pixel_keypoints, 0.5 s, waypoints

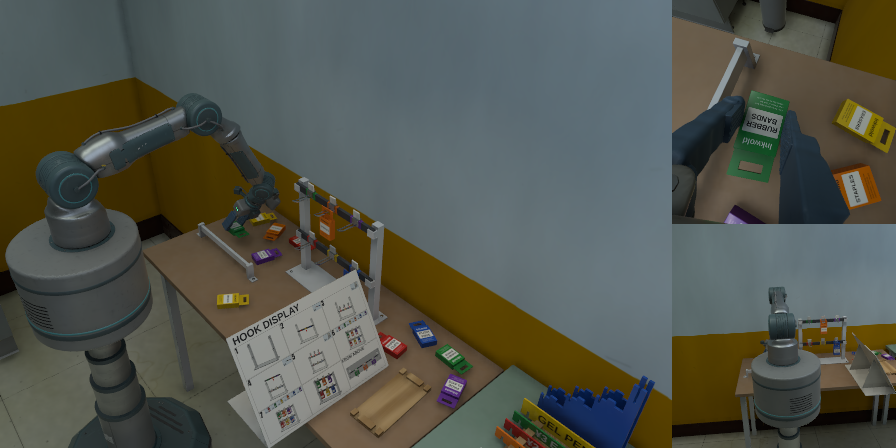R -365 -5 2139, -47 51 72, 72 -26 65, 48. Base. Camera 1240, 1 -84 -55

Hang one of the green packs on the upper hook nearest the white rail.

R417476468399490480414497469 B500500500
